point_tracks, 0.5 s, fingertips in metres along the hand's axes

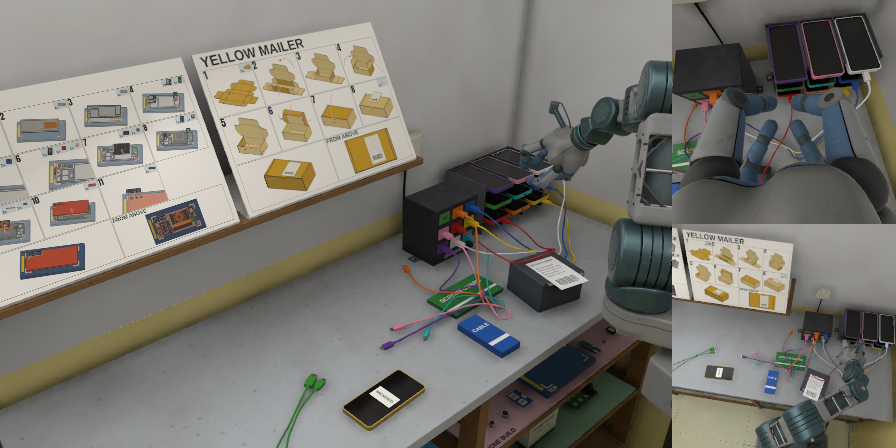R 471 -127 1564, -36 35 87, 87 46 18, 33, tips 0 -26 158, 26 0 157, 0 26 157, -26 0 157. Base. Camera 854, -1 -88 -47
0: (567.9, 146.8, 1.460)
1: (525.0, 164.1, 1.559)
2: (543.2, 174.7, 1.569)
3 thumb: (0.000, -0.026, 0.158)
4 index: (0.026, 0.000, 0.157)
5 middle: (0.000, 0.026, 0.157)
6 ring: (-0.026, 0.000, 0.157)
base: (0.000, 0.000, 0.000)

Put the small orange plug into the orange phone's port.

0: (539.6, 159.5, 1.418)
1: (498.8, 175.7, 1.521)
2: (517.7, 186.9, 1.528)
3 thumb: (0.000, -0.025, 0.158)
4 index: (0.025, 0.000, 0.157)
